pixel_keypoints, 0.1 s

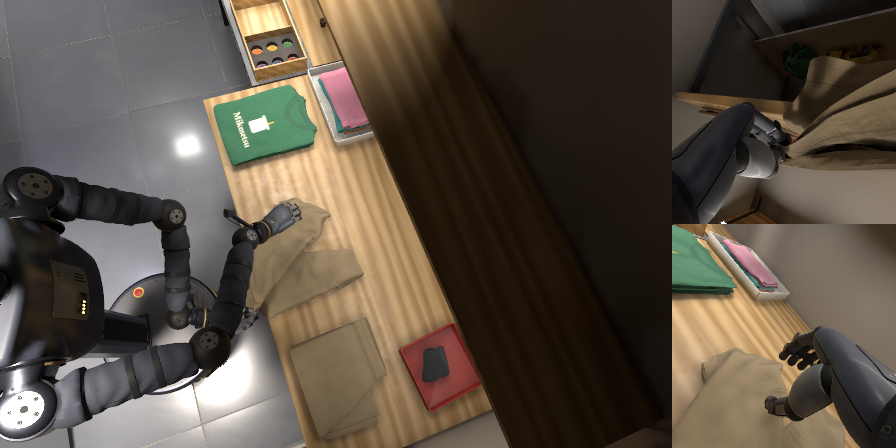R -171 -18 1293, 11 12 99, 68 -74 2, 53, tips 15 13 125, 21 80 125, 4 81 125, -13 81 121, -28 83 109. L -270 273 1281, 89 -44 10, -32 -79 -52, 0, tips 9 -54 118, 22 -52 125, 3 -61 128, -12 -49 122, -28 -51 109. Base. Camera 2136, 7 -31 -95

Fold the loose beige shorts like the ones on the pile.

R436469523437493520454465521t500500500i500501500m500499500r500501500l500500500 L382649500415621500418627500t511477485i497520490m502518491r500499500l500500500 B500500500
